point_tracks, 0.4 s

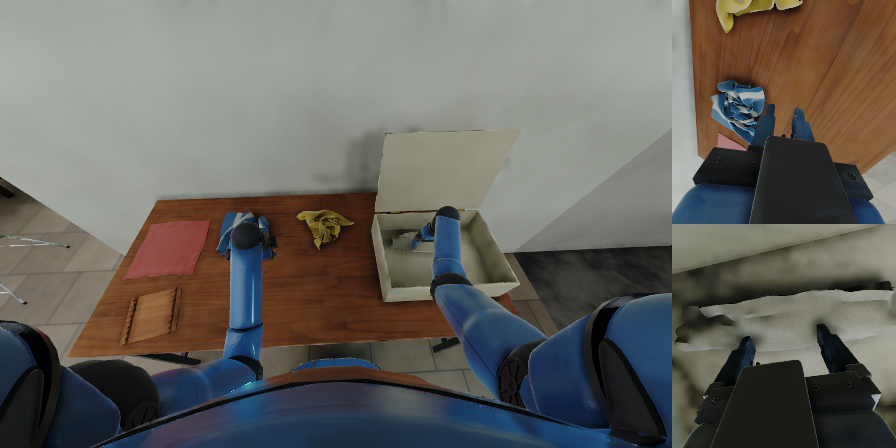R 387 90 973, -1 52 85, 100 -4 4, 90. L -228 89 783, -1 25 97, 21 95 -25, 27. Base. Camera 874, 0 -60 -80
0: (435.0, 230.1, 0.871)
1: (411.7, 244.3, 0.971)
2: (436.5, 243.3, 0.975)
10: (259.0, 242.6, 0.667)
11: (270.7, 255.0, 0.777)
12: (268.9, 242.0, 0.789)
base: (0.000, 0.000, 0.000)

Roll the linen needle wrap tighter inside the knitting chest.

0: (435.8, 233.1, 0.865)
1: (412.2, 247.1, 0.965)
2: (437.2, 246.1, 0.969)
10: (259.2, 242.6, 0.667)
11: (270.8, 254.9, 0.777)
12: (269.0, 241.9, 0.789)
